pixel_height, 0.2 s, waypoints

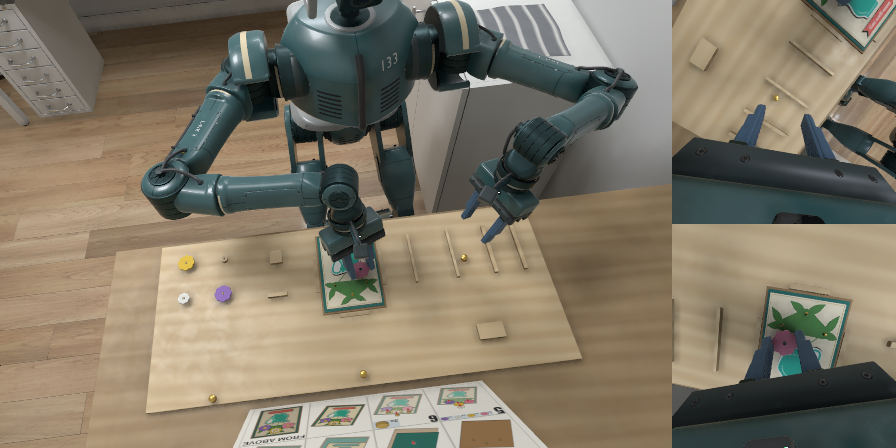R 5 807 370, 15 95 -28, -88 0 -48, 31. L 231 745 426, -27 95 -15, -48 0 88, 51. Base. Camera 851, -5 86 50, 100 5 0

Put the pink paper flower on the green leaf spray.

R362270044500500500489 B500500500
